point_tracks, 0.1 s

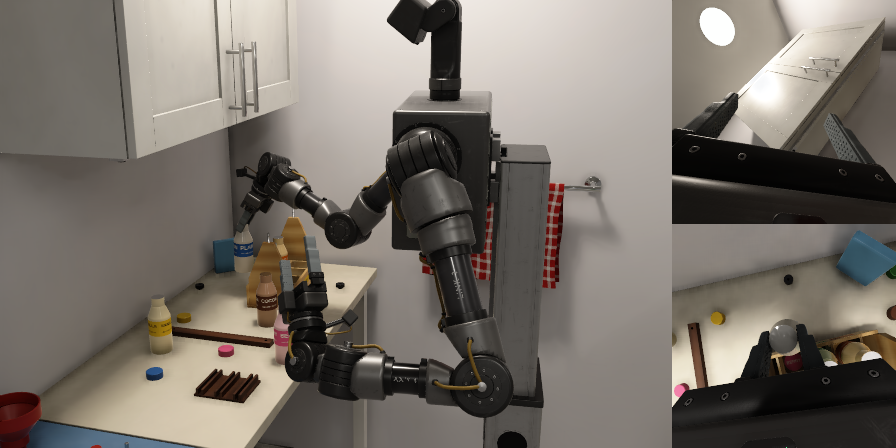R -272 5 2164, -47 80 38, 26 -28 92, 32. L -73 58 1402, -15 -91 39, -43 41 80, 110. Base. Camera 824, -1 -96 -28
0: (259.9, 191.4, 2.119)
1: (238.7, 227.3, 2.140)
2: (245.3, 222.3, 2.188)
10: (304.4, 314.5, 1.355)
11: (283.4, 266.4, 1.454)
12: (310.0, 240.3, 1.349)
base: (0.000, 0.000, 0.000)

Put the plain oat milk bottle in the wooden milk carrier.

0: (276.5, 190.0, 2.087)
1: (257.0, 224.5, 2.126)
2: (259.9, 222.6, 2.144)
10: (304.7, 314.2, 1.355)
11: (283.7, 266.2, 1.454)
12: (310.3, 240.0, 1.350)
